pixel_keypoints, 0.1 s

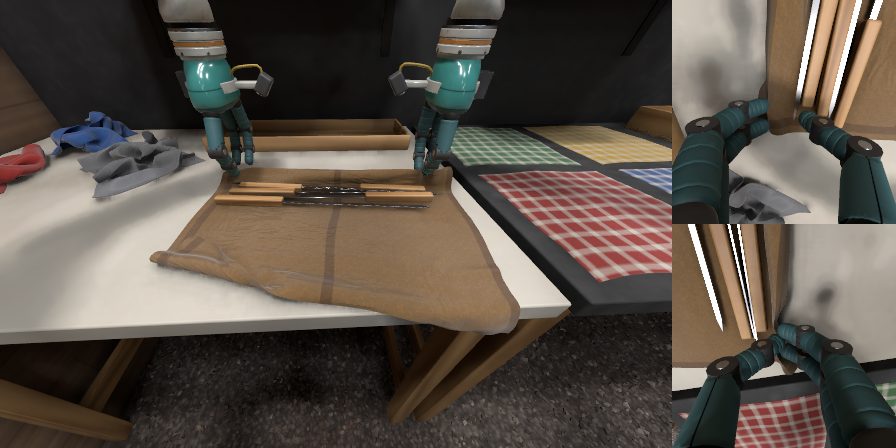R 154 -100 378, -1 74 67, 6 -67 74, 0, tips 0 -7 146, 12 2 147, -12 3 147. L -171 -107 390, 0 74 67, 0 67 -74, 29, tips 0 23 146, 12 -22 147, -12 -22 146. Base. Head -3 40. Camera 211, 0 -77 -64

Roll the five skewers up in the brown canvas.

R614287501t500526484i500478488m500479488 L378295516398424506407401516t500500500i500500500m500500500 B500500500 E501499
